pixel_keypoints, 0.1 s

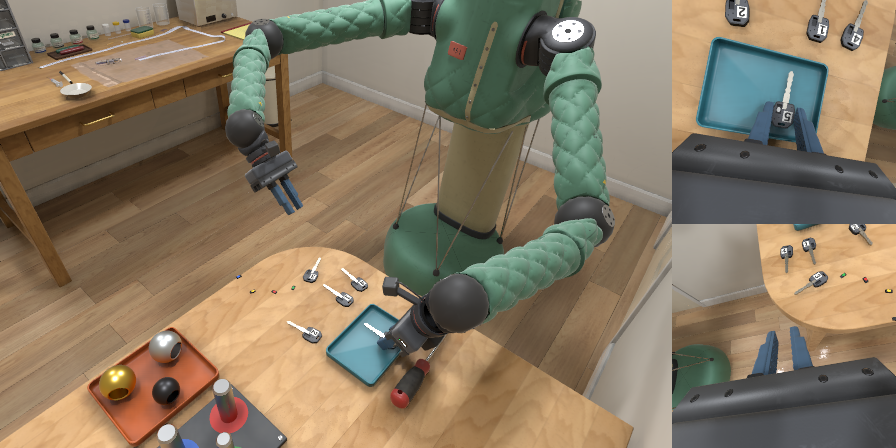R -100 -41 1043, 52 85 12, -65 48 -59, 18. L 103 213 842, -40 45 80, 64 -48 59, 29. Camera 726, 3 -76 -65

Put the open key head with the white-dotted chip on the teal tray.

R429407500 L588639502562651504544681497
